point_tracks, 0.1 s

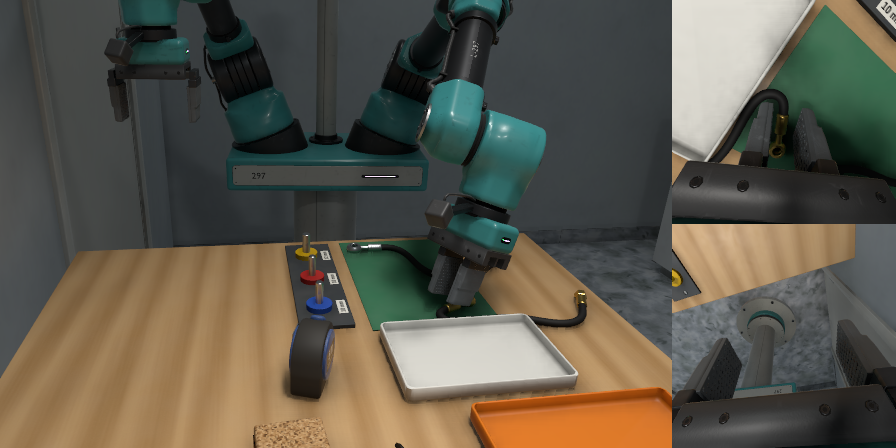R -262 -165 858, -2 93 37, -100 0 -6, 94. L 149 85 752, -33 93 15, -57 -32 75, 24. Camera 387, 2 -93 -37
0: (149.4, 24.8, 0.813)
1: (196.3, 111.2, 0.861)
2: (117.7, 110.2, 0.854)
10: (484.4, 201.9, 0.734)
11: (438.5, 282.3, 0.769)
12: (462.9, 296.1, 0.736)

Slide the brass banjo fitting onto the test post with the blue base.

0: (149.3, 24.8, 0.813)
1: (196.3, 111.2, 0.861)
2: (117.6, 110.3, 0.854)
10: (484.1, 209.7, 0.738)
11: (438.4, 289.5, 0.772)
12: (462.7, 303.4, 0.739)
